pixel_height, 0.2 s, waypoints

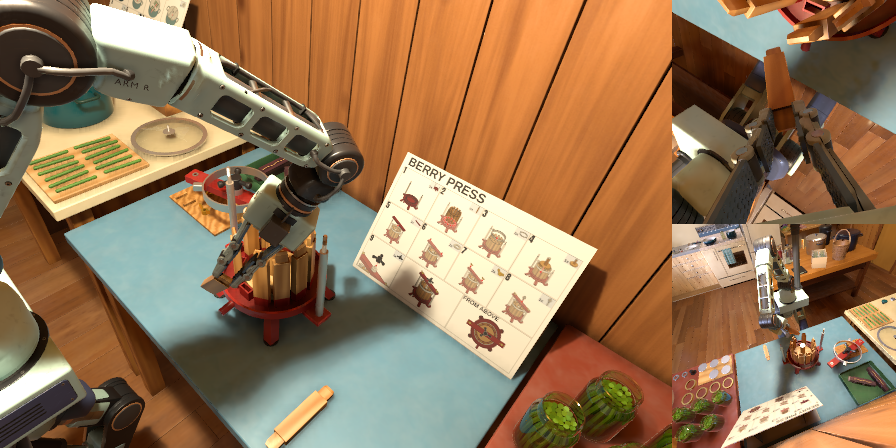R -134 563 508, -56 83 -5, 82 55 -16, 22. Base. Camera 787, 5 66 75, 100 -7 0

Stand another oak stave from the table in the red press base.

R235245248469519488488
